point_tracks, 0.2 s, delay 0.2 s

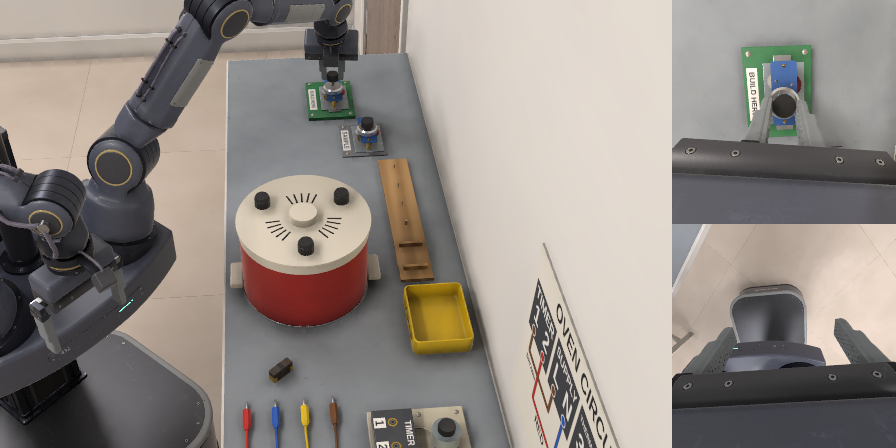R -362 138 1301, 0 74 68, -63 53 -57, 110. L -8 -329 1952, 2 47 88, 100 2 -3, 25. Base. Camera 1164, 0 -74 -68
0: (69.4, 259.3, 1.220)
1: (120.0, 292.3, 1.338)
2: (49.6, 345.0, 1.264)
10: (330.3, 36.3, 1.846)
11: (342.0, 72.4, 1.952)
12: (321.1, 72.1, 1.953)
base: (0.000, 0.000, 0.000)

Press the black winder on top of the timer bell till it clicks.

0: (69.3, 259.3, 1.220)
1: (120.1, 292.3, 1.338)
2: (49.6, 345.0, 1.264)
10: (330.5, 39.4, 1.851)
11: (340.2, 75.3, 1.956)
12: (323.3, 74.9, 1.957)
